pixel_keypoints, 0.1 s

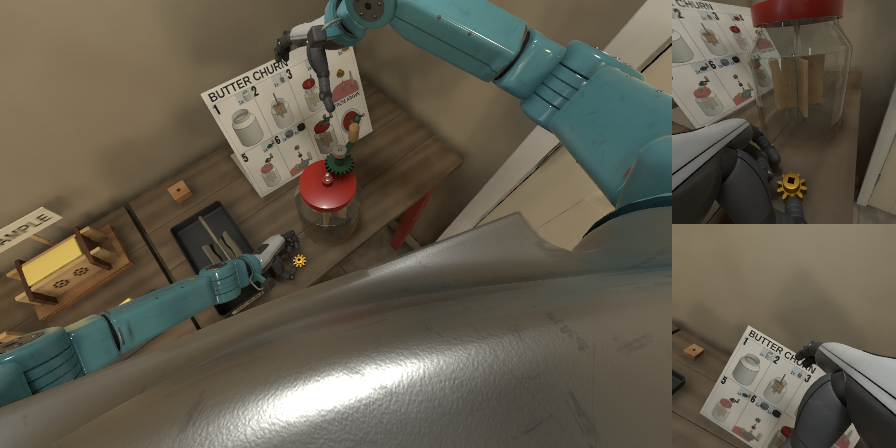R -62 -257 542, -21 55 81, -59 -73 35, 96, tips 16 -37 106, 21 129 107, 4 131 108. L -98 91 749, 58 38 72, -7 91 -42, 30, tips 16 -16 107, 16 -78 107, 6 -43 75. Base. Camera 735, 0 -41 -91

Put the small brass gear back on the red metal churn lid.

R475188500t500500500i500500500m500500500 L433532518464568517467540516t500500499i500500500m500500500 B500500500
